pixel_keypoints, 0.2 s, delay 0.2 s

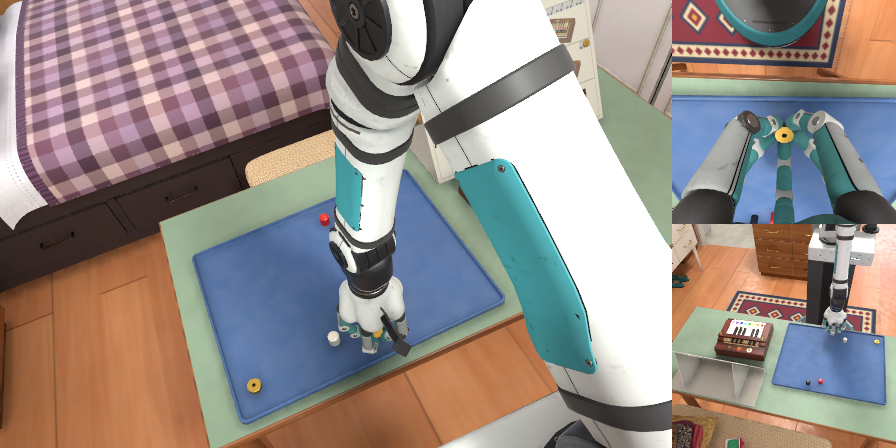R 67 179 858, 13 63 77, -86 -32 40, 20, tips 0 -17 147, 17 -5 147, 11 15 147, -11 15 147, -17 -5 146. Base. Camera 826, -13 -63 -77

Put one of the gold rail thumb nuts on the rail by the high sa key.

R570533494579598500564593490t500508496i489503495m493490494r508489494l510504494 B500500500
